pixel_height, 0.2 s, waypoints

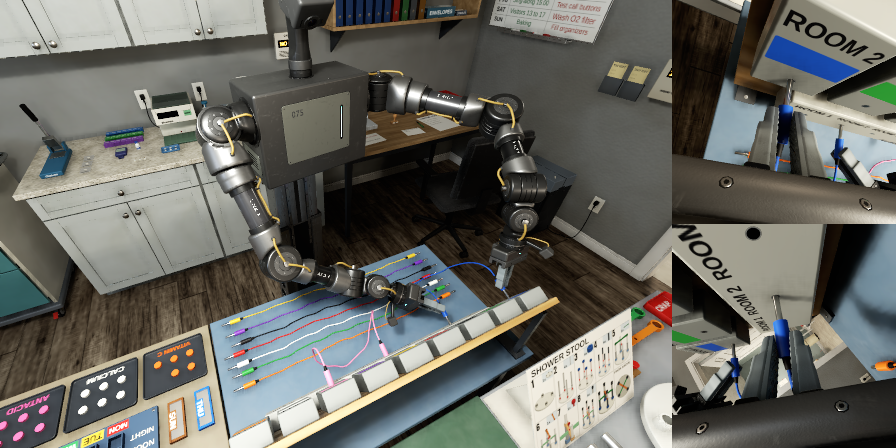R 308 831 580, 93 30 -19, -21 91 37, 13. L 476 729 596, -3 95 -30, -84 -19 -51, 12. Base. Camera 944, -1 64 77, 100 1 0

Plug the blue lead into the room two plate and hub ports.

R443317101500499501488 L507291202499500500488 B501500500
